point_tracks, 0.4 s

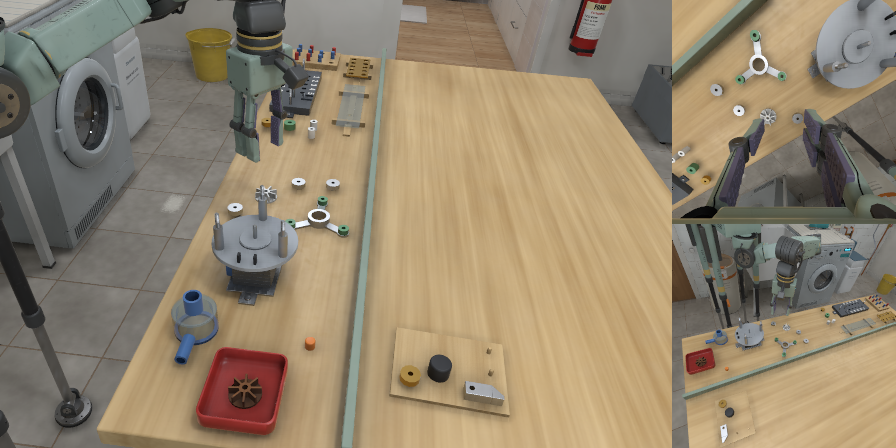R -116 -132 852, -6 80 60, -65 43 -63, 50. Camera 1413, 6 -79 -60
0: (259.3, 65.3, 0.779)
1: (277.4, 132.2, 0.874)
2: (244.6, 146.9, 0.830)

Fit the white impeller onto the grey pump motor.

0: (262.8, 100.7, 0.866)
1: (279.6, 158.6, 0.959)
2: (247.9, 171.8, 0.918)
